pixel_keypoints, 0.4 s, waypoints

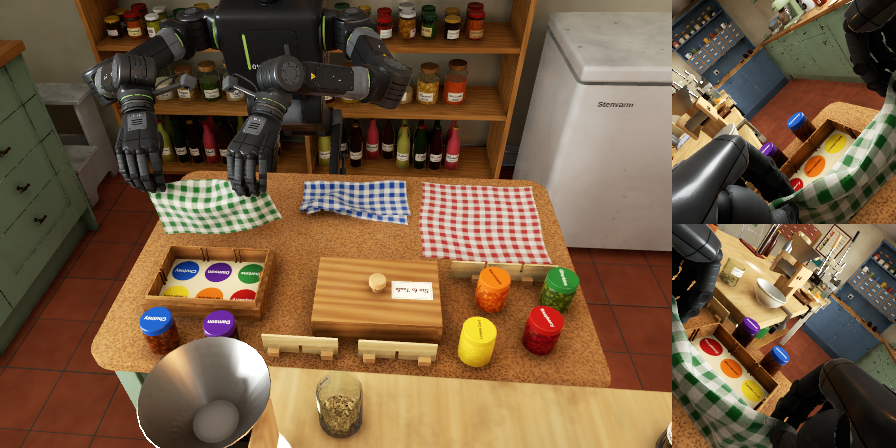R -343 -78 994, 9 90 44, 18 42 -89, 0, tips 16 45 122, 22 58 125, 4 58 125, -12 54 122, -28 55 109. L -173 -70 978, -7 89 45, 39 -40 83, 0, tips 16 -43 122, 19 -59 125, 4 -56 125, -13 -52 122, -28 -54 109. Base. Camera 1590, -3 -75 -66

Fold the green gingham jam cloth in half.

R307351494323440494322445494t503521489i499485494m500493497r500501500l500501500 L408355494411445494405450494t503478489i501517493m500507497r500500500l500500500 B500500500
